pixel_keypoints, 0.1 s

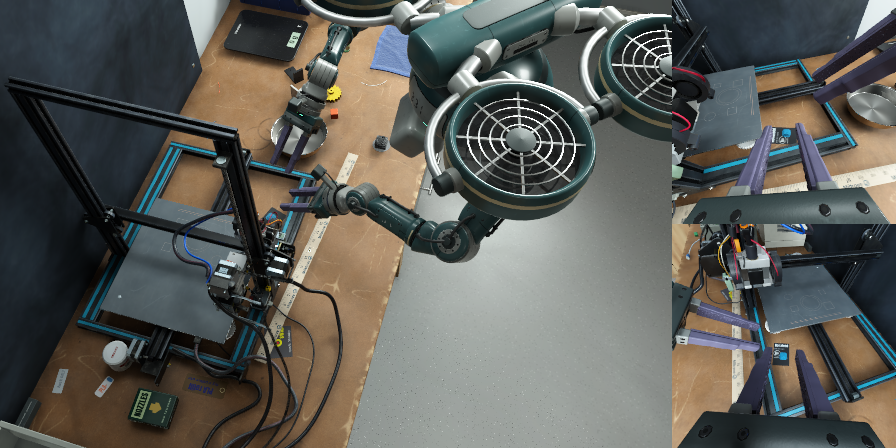R -126 -141 1601, -42 85 30, -80 -51 32, 33. L -107 -56 1594, -72 -2 69, 45 -77 45, 33. Camera 1472, -2 -51 -86

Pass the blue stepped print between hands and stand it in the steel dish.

R467349512 L490470512
